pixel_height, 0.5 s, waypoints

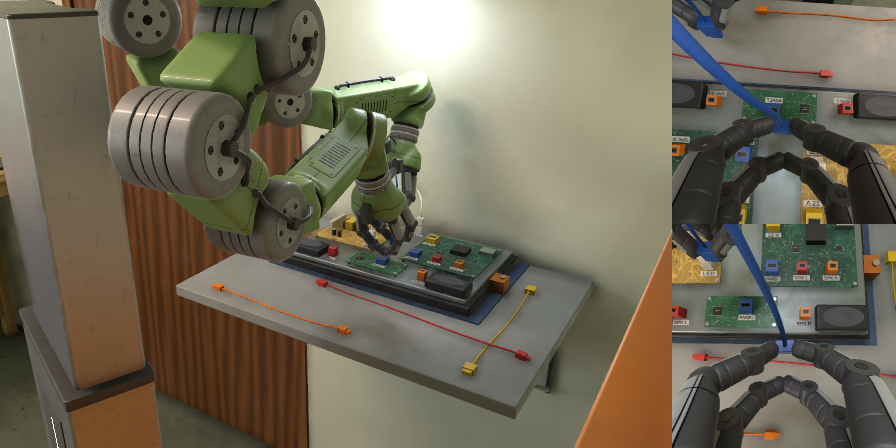R 96 481 1079, 23 90 38, 85 0 -52, 9, tips 19 -11 144, 18 14 145, -18 4 146, -18 -5 145. L 102 481 1237, -23 90 -37, -85 0 52, 9, tips 18 10 144, 18 -15 145, -18 -4 144, -18 4 144. Base. Camera 618, 0 38 93, 100 0 0

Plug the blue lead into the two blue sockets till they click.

R387241138500500500491t500537474i500447449m500449444r500549448 L384210137500500500491t501462472i500554450m500548450r500452450 B503496483
